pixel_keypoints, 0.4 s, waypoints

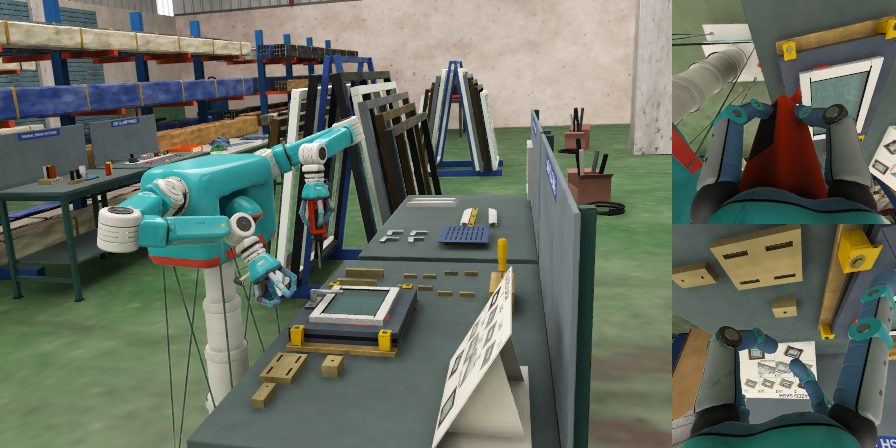R -129 191 1604, 55 83 -6, 81 -52 29, 22, tips 0 -18 111, 96 0 109, 0 17 111, -90 0 114. L -59 -4 2005, 6 99 12, 95 -9 31, 35, tips 0 23 122, 24 0 122, 0 -25 122, -24 0 122. Base. Camera 712, -5 -97 -22

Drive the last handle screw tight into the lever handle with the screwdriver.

R422553500442618501454607499t500501500i501500499m500500500r496500497 L479455461488514448474516459t500468478i458500467m500542467r542497467 B500500500
